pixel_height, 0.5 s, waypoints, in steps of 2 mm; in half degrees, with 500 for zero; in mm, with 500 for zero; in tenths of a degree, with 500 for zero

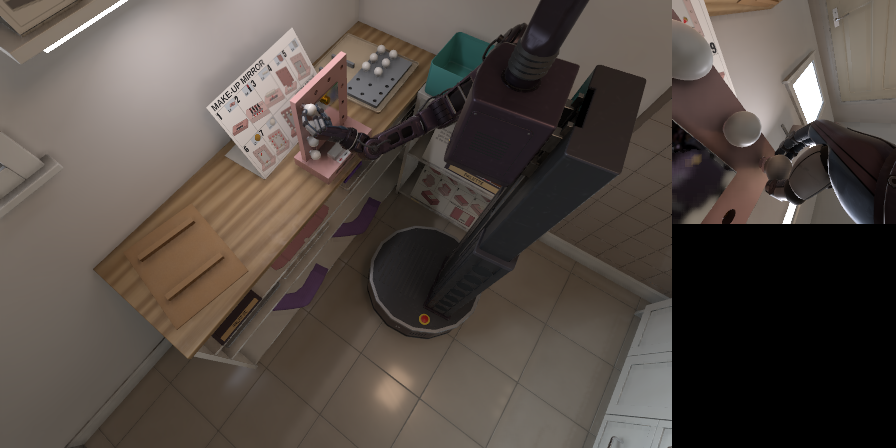R -97 738 708, -50 -48 72, -75 -18 -64, 27, tips 13 19 105, 20 58 106, 6 59 105, -9 36 47, -18 35 42. Base. Camera 1817, -3 90 43, 100 4 0

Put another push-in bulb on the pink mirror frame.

R310111538500500500485t503522494i498488497m500491497r500500500l500500500
